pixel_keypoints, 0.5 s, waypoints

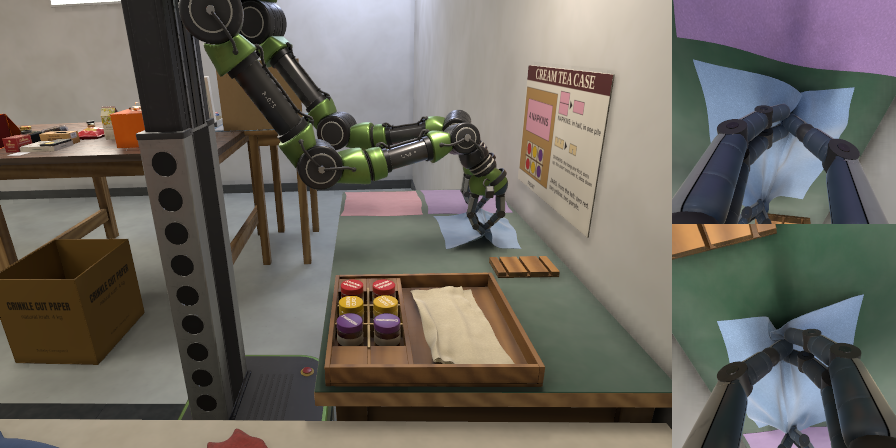R 376 8 1167, 5 94 35, -99 -1 16, 0, tips 0 1 144, 12 9 146, -12 3 146. L 403 -56 1331, 2 94 35, 100 -1 -2, 0, tips 0 8 146, 12 -3 147, -12 -1 146. Base. Camera 487, -5 -93 -35

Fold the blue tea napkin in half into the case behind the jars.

R652410488653481488645481488t500519488i500484492m500484491 L640388489642450490632450489t500476487i500519490m500517490 B500500500
